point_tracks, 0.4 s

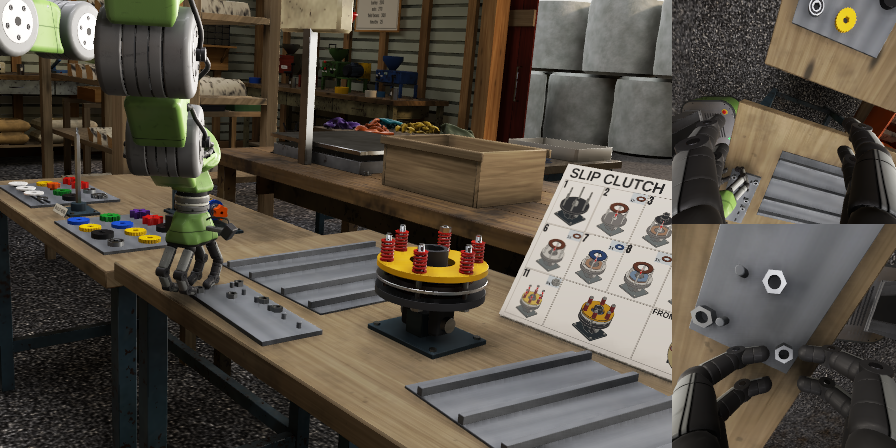R -260 121 1332, -5 98 22, -42 17 -89, 27, tips 19 -21 130, 18 22 130, -18 21 131, -18 -21 131. L -370 -155 1572, -5 97 22, 56 -15 81, 126, tips 19 74 147, 18 -74 147, -18 -74 146, -18 74 147. Base. Camera 1250, 6 -97 -22
0: (190.9, 225.3, 1.306)
1: (197.8, 287.2, 1.353)
2: (182.2, 294.0, 1.311)
3: (0.019, -0.021, 0.130)
4: (0.018, 0.022, 0.130)
5: (-0.018, 0.021, 0.131)
6: (-0.018, -0.021, 0.131)
10: (160.4, 92.2, 1.546)
11: (185.2, 147.3, 1.631)
12: (133.1, 152.1, 1.513)
13: (0.019, 0.074, 0.147)
14: (0.018, -0.074, 0.147)
15: (-0.018, -0.074, 0.146)
16: (-0.018, 0.074, 0.147)
base: (0.000, 0.000, 0.000)

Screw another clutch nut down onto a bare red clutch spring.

0: (191.0, 226.0, 1.306)
1: (196.3, 288.6, 1.349)
2: (184.0, 293.9, 1.315)
3: (0.019, -0.016, 0.130)
4: (0.018, 0.017, 0.130)
5: (-0.018, 0.016, 0.131)
6: (-0.018, -0.016, 0.131)
10: (160.4, 92.4, 1.547)
11: (185.2, 147.5, 1.632)
12: (133.1, 152.3, 1.513)
13: (0.018, 0.073, 0.148)
14: (0.018, -0.073, 0.147)
15: (-0.018, -0.075, 0.146)
16: (-0.018, 0.075, 0.146)
